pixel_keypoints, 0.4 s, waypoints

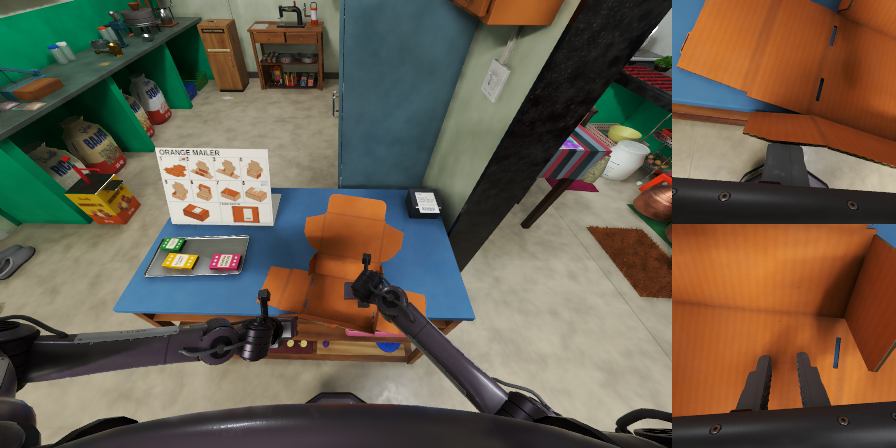R 80 230 801, 0 36 93, 100 1 -1, 24. L -145 288 723, 13 20 97, 99 -9 -12, 0. Base. Head 0 50. Camera 1578, 0 -65 -76

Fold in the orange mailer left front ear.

R527597510514604507531604508 L454641536471633528461633529 B500500499
